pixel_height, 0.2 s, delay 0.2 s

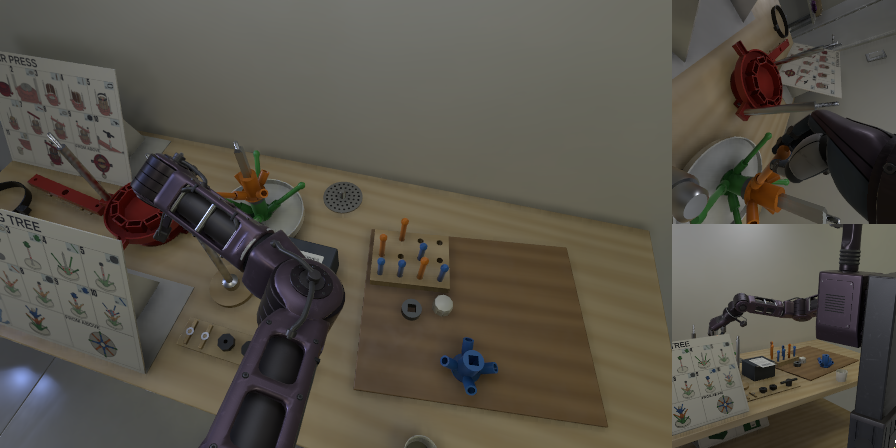R -287 542 450, 33 86 38, -82 6 56, 4, tips 13 29 104, 20 46 105, 4 45 105, -8 36 47, -18 35 43. Base. Camera 747, -4 83 56, 100 5 0

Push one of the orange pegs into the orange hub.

R204193199502498500496t499511496i499497498m500492496r500500500l500500500 B500500500
